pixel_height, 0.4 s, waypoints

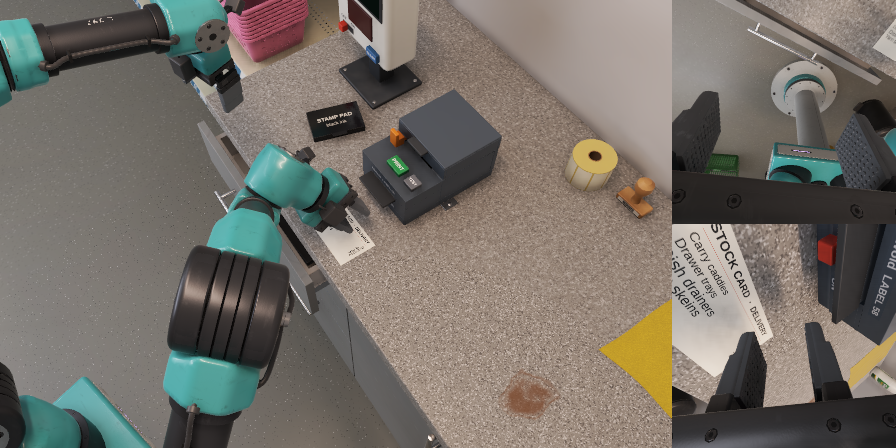R -27 943 581, 60 80 6, 70 -56 44, 34. L -254 750 724, 0 100 0, 74 0 -67, 94. Camera 1001, -5 86 51, 100 6 0

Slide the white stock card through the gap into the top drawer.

R352218043500500500500 L223088231503507495500
